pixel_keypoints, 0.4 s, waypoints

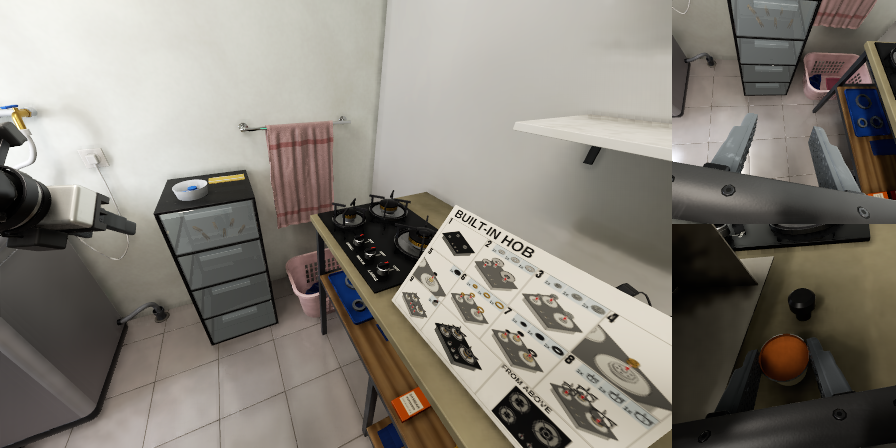R 491 229 576, -57 15 81, 73 -36 58, 46. L -364 8 394, -10 23 97, 99 -7 12, 53. Base. Camera 540, 0 -85 -53

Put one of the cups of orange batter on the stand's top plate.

R800617452714620460719598454 L186471500 B500500500
